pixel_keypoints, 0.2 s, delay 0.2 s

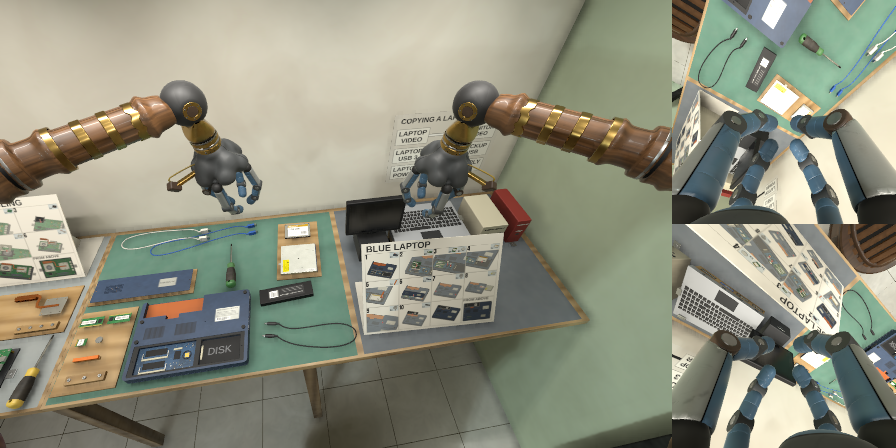R 231 -58 814, -12 60 79, -99 -4 -12, 42, tips 0 -31 179, 31 0 179, 0 31 179, -31 0 179. L -252 -64 817, 13 58 81, -99 8 10, 31, tips 0 25 179, 25 0 179, 0 -25 179, -25 0 179. Base. Camera 950, 0 -68 -73

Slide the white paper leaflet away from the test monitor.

R610433530607490506589498487t500500500i500500500m500500500r500500500 L384413500i500500500m500500500r500500500
